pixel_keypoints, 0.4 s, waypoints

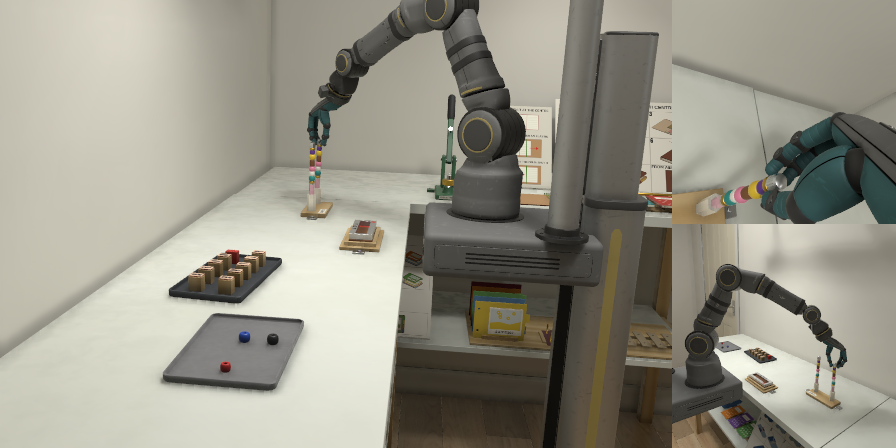R -39 -203 1754, -1 98 21, -61 -18 77, 11, tips 10 28 104, 20 51 105, 4 53 106. Base. Camera 1174, 3 -97 -23

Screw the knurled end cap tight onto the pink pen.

R485299500491373506475373496t502496500i500505500m500502500 B500500500
